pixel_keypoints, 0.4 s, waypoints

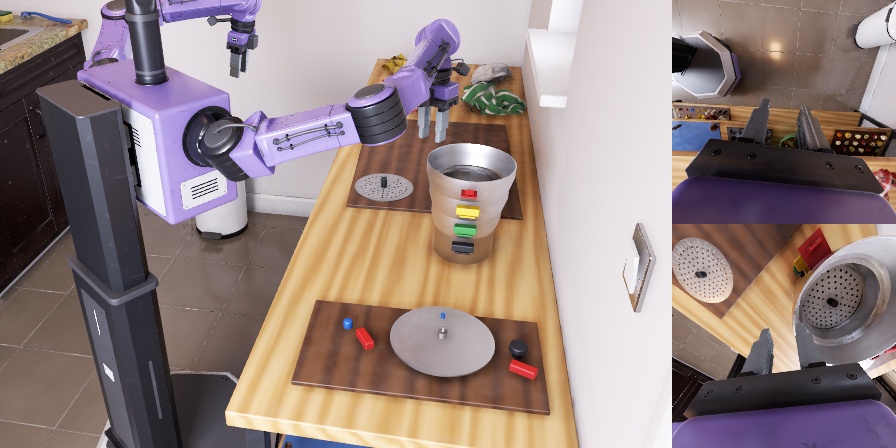R 218 -204 1513, 2 87 49, 76 31 -57, 34. L -287 -452 1968, -17 81 56, 29 -50 81, 40. Base. Camera 871, 0 -85 -52

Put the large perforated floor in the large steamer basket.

R567318601556382596574390600 L406211500 B500500500
